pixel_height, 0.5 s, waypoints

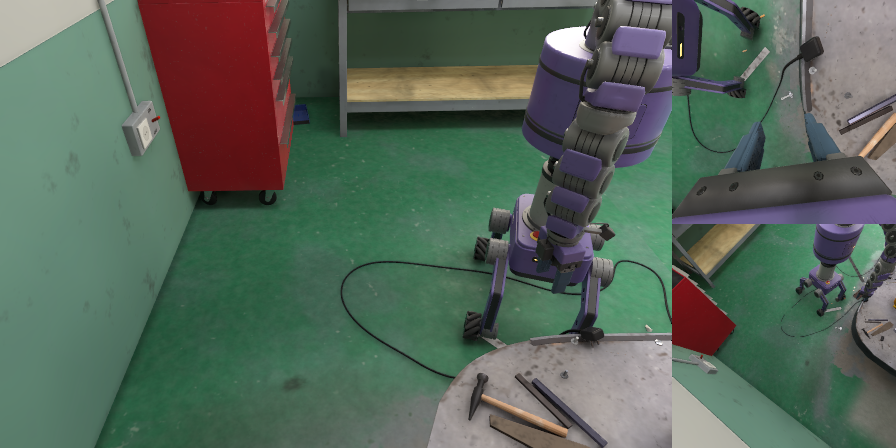R 483 746 733, 8 100 2, 16 1 -99, 56. Base. Camera 906, -1 62 78, 100 2 0

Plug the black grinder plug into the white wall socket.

R581293130499571494490 B500500500
